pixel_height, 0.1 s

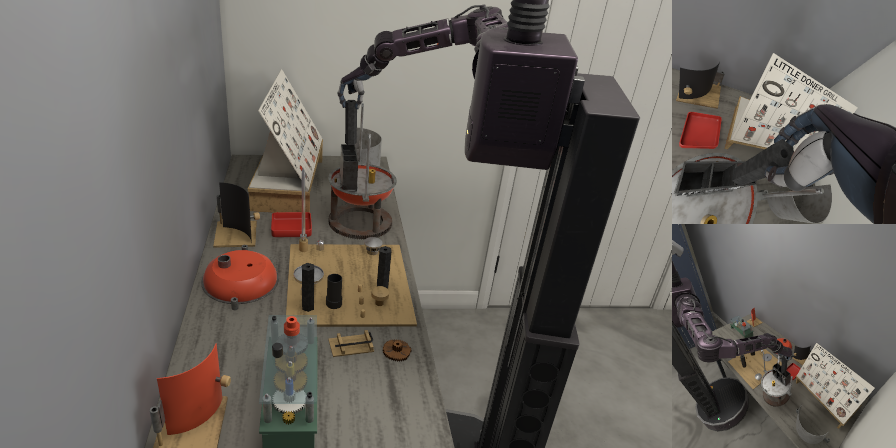R 60 593 1632, 1 100 -4, -86 3 51, 26, tips 13 19 104, 20 58 106, 6 58 105, -9 35 47, -18 35 43. Base. Camera 983, 1 52 85, 100 -3 0

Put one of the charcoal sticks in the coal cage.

R349104381501496503485t501514496i499493498m499495498r500500500l500500500 B500500500
